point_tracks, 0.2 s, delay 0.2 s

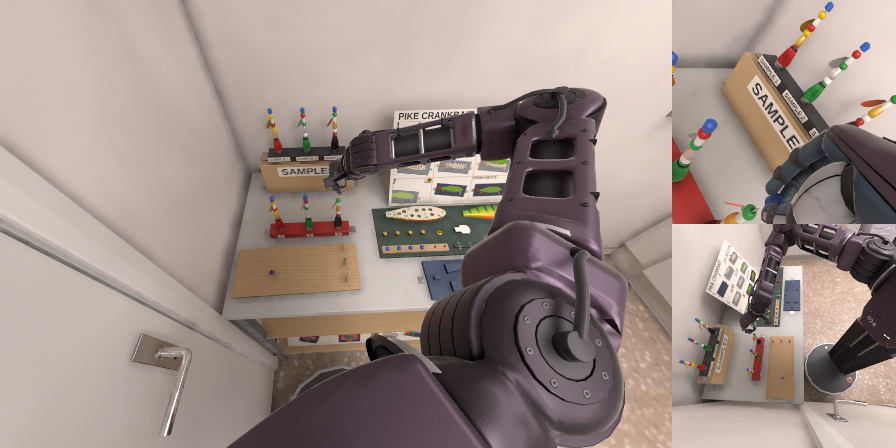R 8 -92 652, 0 59 81, -41 -74 54, 5, tips 13 31 105, 20 48 105, 5 49 105, -8 34 51, -18 34 47. Base. Head -34 54. Camera 668, 0 -59 -81
0: (338.3, 150.1, 0.555)
1: (339.9, 191.1, 0.645)
2: (335.9, 184.7, 0.659)
3: (0.013, 0.031, 0.105)
4: (0.020, 0.048, 0.105)
5: (0.005, 0.049, 0.105)
6: (-0.008, 0.034, 0.051)
7: (-0.018, 0.034, 0.047)
base: (0.000, 0.000, 0.000)
head: (-0.592, 0.942)

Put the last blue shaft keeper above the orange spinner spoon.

0: (337.6, 155.9, 0.568)
1: (338.9, 194.6, 0.660)
2: (335.7, 189.6, 0.671)
3: (0.013, 0.036, 0.103)
4: (0.019, 0.046, 0.105)
5: (0.005, 0.046, 0.104)
6: (-0.008, 0.034, 0.052)
7: (-0.017, 0.034, 0.047)
